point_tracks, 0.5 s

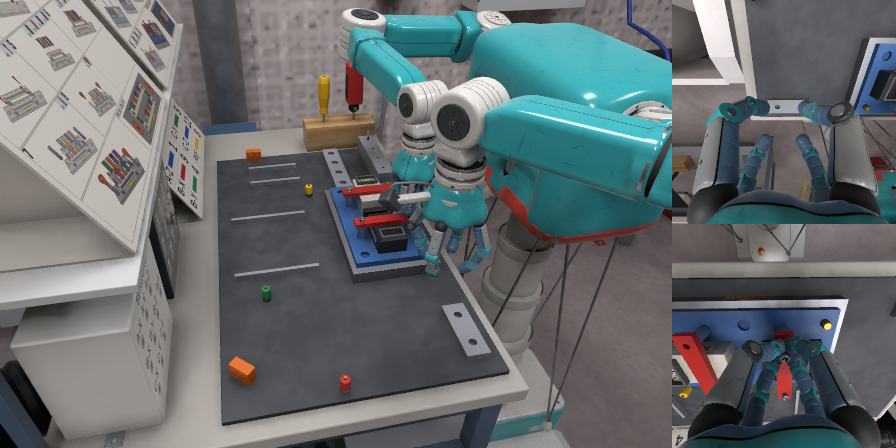R 144 -30 940, -2 83 56, -55 46 -69, 0, tips 0 -5 123, 7 0 123, 0 7 123, -6 0 124. L 151 46 672, 0 80 60, -84 -33 44, 45, tips 0 29 123, 29 0 123, 0 -29 123, -29 0 123. Base. Camera 636, 1 -80 -60
0: (416.1, 151.5, 0.872)
1: (411.5, 205.2, 0.947)
2: (406.9, 209.8, 0.933)
3: (0.000, -0.005, 0.123)
4: (0.007, 0.000, 0.123)
5: (0.000, 0.007, 0.123)
6: (-0.006, 0.000, 0.124)
10: (456.5, 182.6, 0.600)
11: (421.9, 247.6, 0.687)
12: (465.1, 264.4, 0.658)
13: (0.000, 0.029, 0.123)
14: (0.029, 0.000, 0.123)
15: (0.000, -0.029, 0.123)
16: (-0.029, 0.000, 0.123)
base: (0.000, 0.000, 0.000)

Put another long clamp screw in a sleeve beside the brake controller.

0: (415.9, 152.2, 0.873)
1: (411.3, 205.9, 0.947)
2: (406.7, 210.5, 0.934)
3: (0.000, -0.004, 0.122)
4: (0.002, 0.001, 0.121)
5: (0.000, 0.002, 0.120)
6: (-0.001, 0.001, 0.122)
10: (456.5, 182.7, 0.600)
11: (421.9, 247.7, 0.686)
12: (465.1, 264.4, 0.658)
13: (0.000, 0.030, 0.123)
15: (0.000, -0.029, 0.124)
